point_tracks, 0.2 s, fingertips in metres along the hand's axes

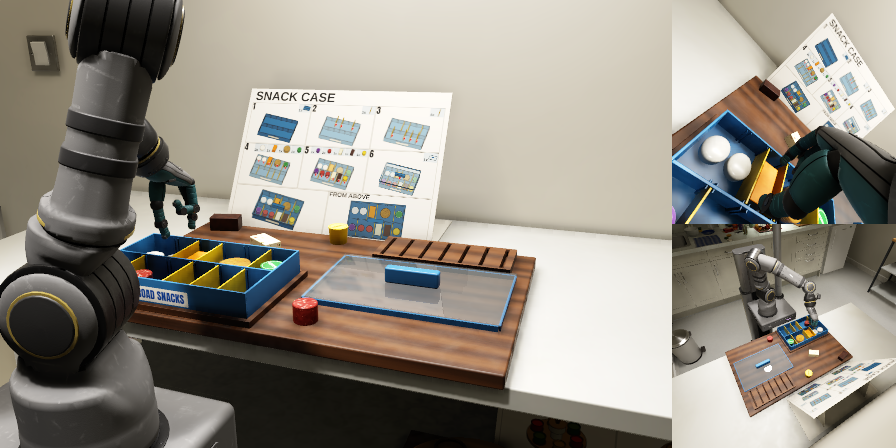R -242 4 982, 6 97 25, 54 -24 81, 26, tips 12 13 105, 12 67 106, 5 36 62. Base. Camera 406, -2 -95 -31
0: (167.4, 147.6, 0.952)
1: (166.0, 229.3, 0.964)
2: (188.2, 221.8, 1.001)
3 thumb: (0.012, 0.013, 0.105)
4 index: (0.012, 0.067, 0.106)
5 middle: (0.005, 0.036, 0.062)
base: (0.000, 0.000, 0.000)

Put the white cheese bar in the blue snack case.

0: (185.9, 141.4, 0.977)
1: (184.9, 221.1, 0.989)
2: (207.7, 213.9, 1.025)
3 thumb: (0.012, 0.012, 0.105)
5 middle: (0.005, 0.037, 0.062)
